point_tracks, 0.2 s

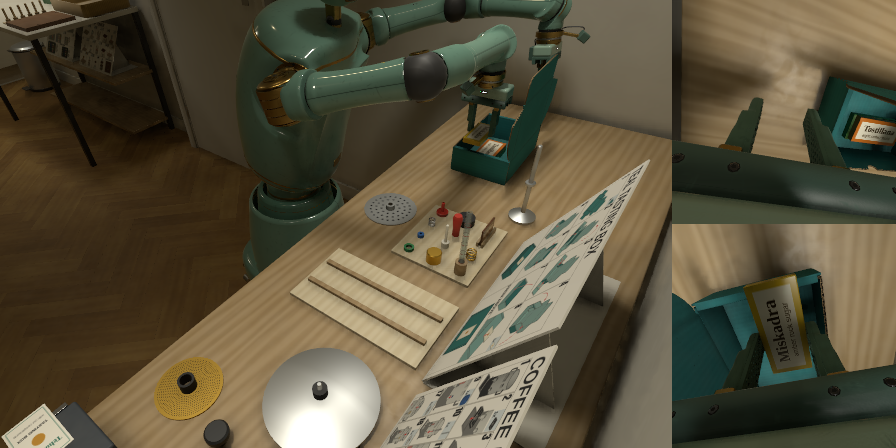R 376 -246 1135, 6 78 63, -79 -35 51, 45. L 597 -392 1264, 10 88 46, -62 42 -67, 44. Base. Camera 666, -6 -77 -63
0: (487.8, 82.3, 1.060)
1: (492.6, 130.9, 1.118)
2: (468.4, 124.8, 1.151)
10: (547.4, 42.3, 1.209)
11: (538.9, 89.3, 1.242)
12: (545.6, 84.6, 1.285)
base: (0.000, 0.000, 0.000)

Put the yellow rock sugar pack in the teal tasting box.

0: (498.0, 81.8, 1.089)
1: (501.7, 128.8, 1.149)
2: (479.3, 123.3, 1.180)
base: (0.000, 0.000, -0.001)
